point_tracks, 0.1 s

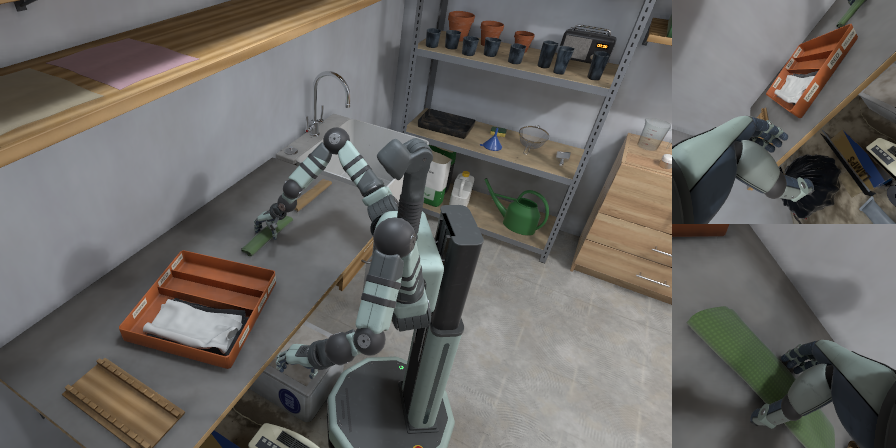R -270 36 1814, -3 79 61, -86 -33 38, 72, tips 12 -3 104, 18 81 106, 4 82 105, -11 82 103. L -93 364 1178, -12 75 65, 90 36 -24, 60, tips 12 -3 104, 18 -75 105, 3 -76 105, -11 -76 102. Base. Camera 2039, 3 -78 -62
0: (263.2, 207.3, 1.740)
1: (274.8, 236.5, 1.796)
2: (255.6, 228.4, 1.831)
3: (0.012, -0.003, 0.104)
4: (0.018, 0.081, 0.106)
5: (0.004, 0.082, 0.105)
6: (-0.011, 0.082, 0.103)
10: (301.7, 339.8, 1.100)
11: (312.2, 374.6, 1.169)
12: (284.2, 361.0, 1.188)
13: (0.012, -0.003, 0.104)
14: (0.018, -0.075, 0.105)
15: (0.003, -0.076, 0.105)
16: (-0.011, -0.076, 0.102)
base: (0.000, 0.000, 0.000)

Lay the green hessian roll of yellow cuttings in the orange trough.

0: (263.3, 208.4, 1.744)
1: (274.8, 237.5, 1.801)
2: (255.7, 229.5, 1.835)
6: (-0.011, 0.081, 0.103)
10: (301.7, 339.8, 1.100)
11: (312.3, 374.7, 1.168)
12: (284.2, 361.0, 1.188)
14: (0.018, -0.076, 0.105)
